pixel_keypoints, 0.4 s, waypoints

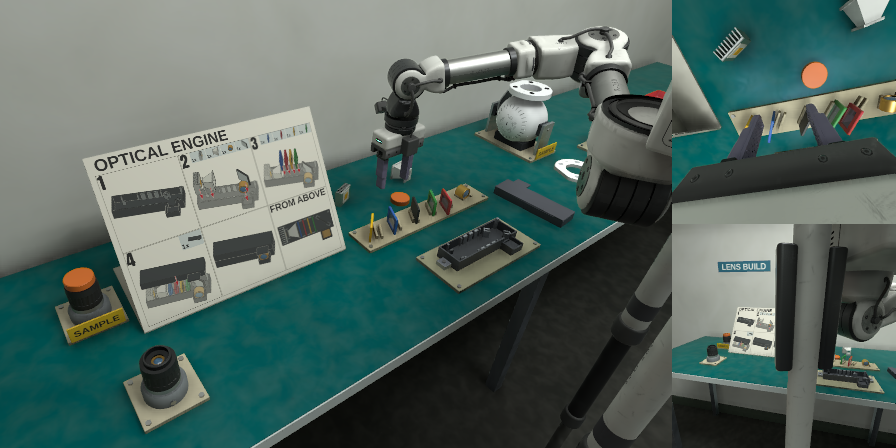R 126 -102 1076, -5 80 60, 79 -33 51, 61. Base. Camera 657, 5 -80 -60

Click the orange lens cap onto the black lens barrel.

R570366571551442568575427565 B500500500
